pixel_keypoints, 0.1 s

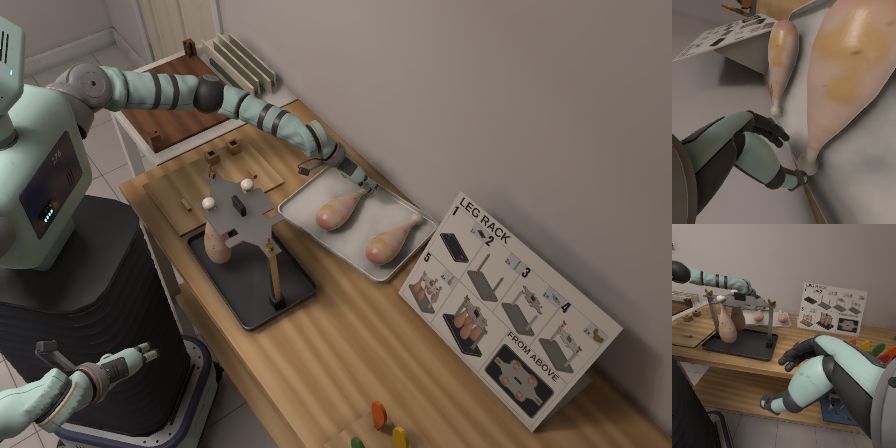R -368 234 1121, -22 8 97, 93 -28 23, 46, tips 12 10 105, 18 68 105, 4 69 105. L 70 -106 1648, 35 23 91, -75 -50 42, 46, tips 13 -10 105, 18 -68 105, 3 -69 105. Base. Camera 1262, 0 -64 -77

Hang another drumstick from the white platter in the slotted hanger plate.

R286708500t500499500i500500500m500500500 L511420510t500500499i500500500m500500500 B500500500
